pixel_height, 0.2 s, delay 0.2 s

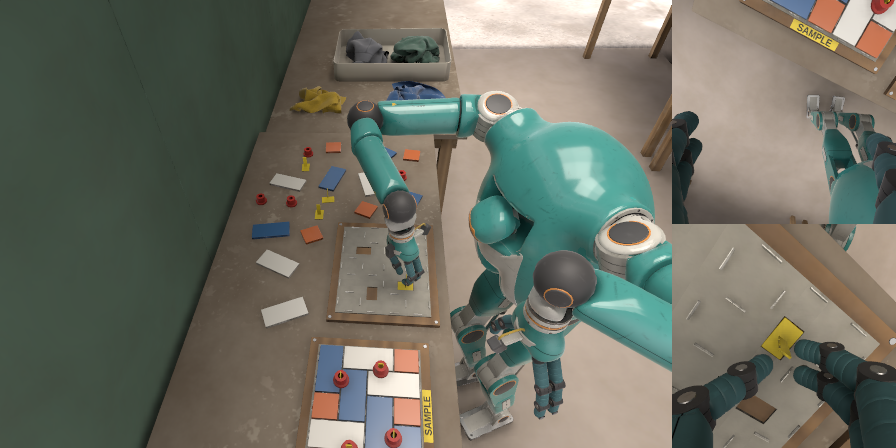R 126 926 705, 10 100 -2, 59 -7 -81, 16, tips 0 -17 145, 12 16 146, -12 15 146. L 265 710 347, 0 100 0, -29 0 96, 126, tips 0 75 145, 12 -74 147, -12 -74 147. Base. Camera 995, -4 72 69, 100 5 0

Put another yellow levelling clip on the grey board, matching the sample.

R387249087500520500503t500498500i500502500m500503500 L519364285 B500500500
